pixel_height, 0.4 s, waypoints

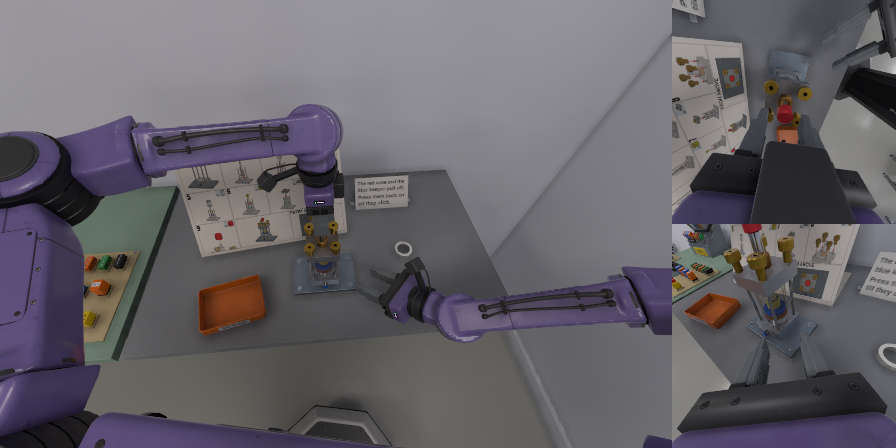R 74 584 300, -68 45 58, 65 -1 76, 44. L -32 453 371, 0 100 0, 9 0 -100, 44. Base. Head 6 51. Camera 682, 0 78 62, 100 0 0

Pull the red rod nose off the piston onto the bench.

R367280097 L320227203500499500500 B500500500
